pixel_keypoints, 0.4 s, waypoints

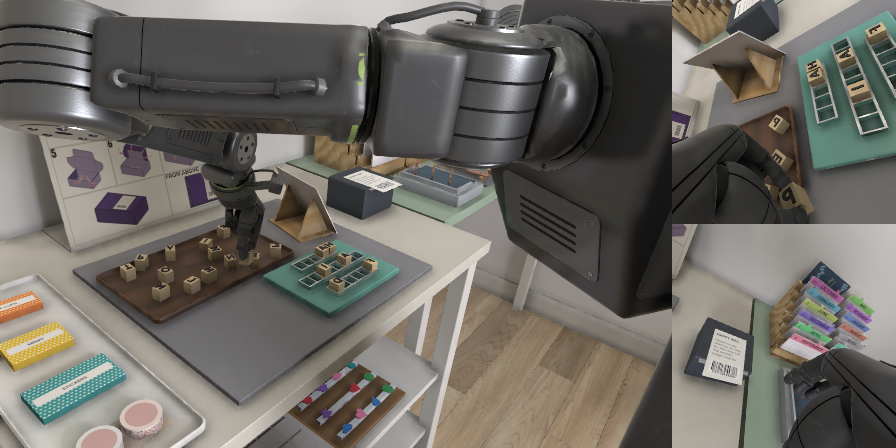R 231 -196 975, -8 90 43, -37 -43 82, 81, tips 13 -10 103, 18 89 104, 3 90 105, -11 90 102, -24 88 86. L -143 43 796, -13 97 22, -17 20 -96, 7, tips 13 -25 104, 13 -53 105, 5 -37 53, -8 -34 49, -18 -33 44. Base. Camera 1275, 9 -90 -43

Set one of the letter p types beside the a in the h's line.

R628254500631359500602339500 L468418559471521586464516570t501488497i502511496m500499499r500499499l500498498 B500500500
